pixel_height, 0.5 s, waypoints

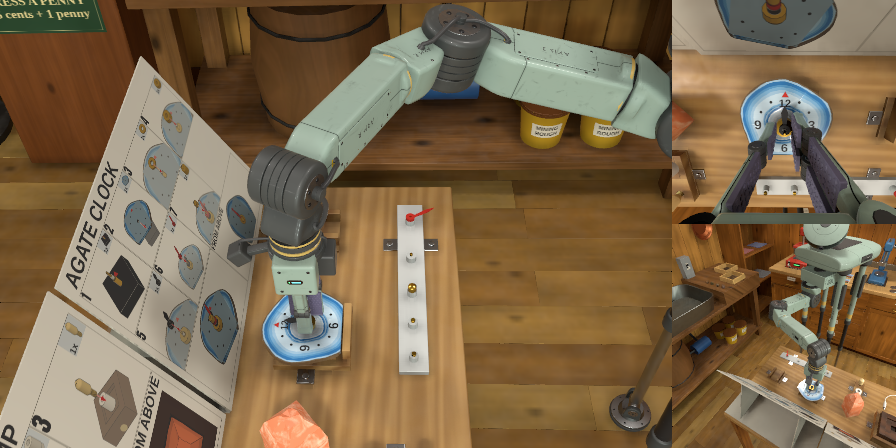R -83 836 612, 0 100 0, 5 0 100, 19. Camera 899, -4 73 68, 100 5 0

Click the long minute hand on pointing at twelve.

R306305075500501500508
